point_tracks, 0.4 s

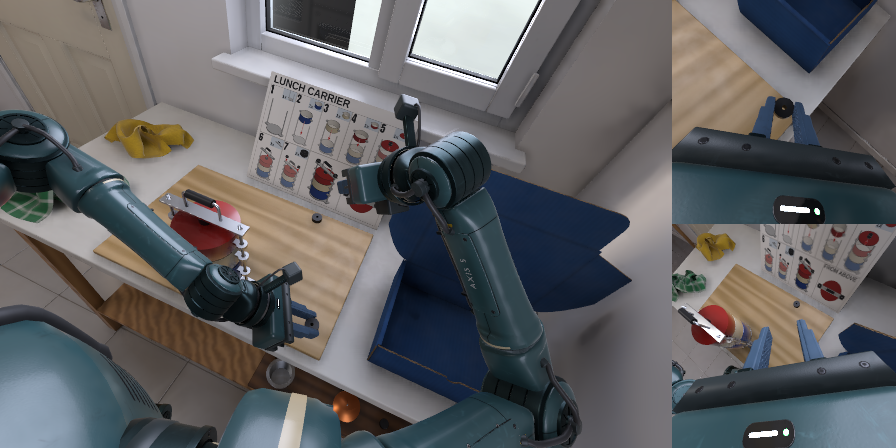R 33 -64 506, -38 -5 92, 91 -21 36, 36. L -49 186 583, 59 44 68, 17 76 -63, 25. Base. Camera 1387, 14 -65 -74
0: (397.4, 177.1, 0.396)
1: (339.8, 186.5, 0.496)
2: (370.5, 180.8, 0.517)
10: (260.3, 306.6, 0.502)
11: (310.2, 335.1, 0.569)
12: (307.4, 311.8, 0.598)
base: (0.000, 0.000, 0.000)

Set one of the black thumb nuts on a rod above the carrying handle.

0: (397.3, 177.1, 0.395)
1: (339.7, 186.4, 0.496)
2: (370.4, 180.8, 0.516)
10: (213.6, 283.4, 0.444)
11: (275.4, 311.5, 0.520)
12: (272.3, 291.6, 0.543)
